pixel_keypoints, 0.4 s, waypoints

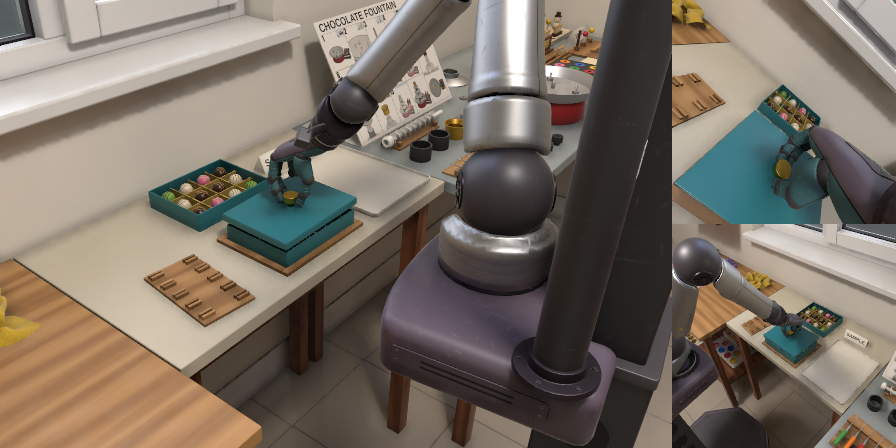R -79 -48 1209, -3 86 51, -84 -30 46, 19, tips 15 31 124, 24 66 125, 5 64 125, -10 38 59, -20 38 54. Camera 1430, 2 -85 -52

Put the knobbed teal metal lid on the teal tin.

R457371504461467506451460500t502525490i498487496m500487494r500500499l501500500
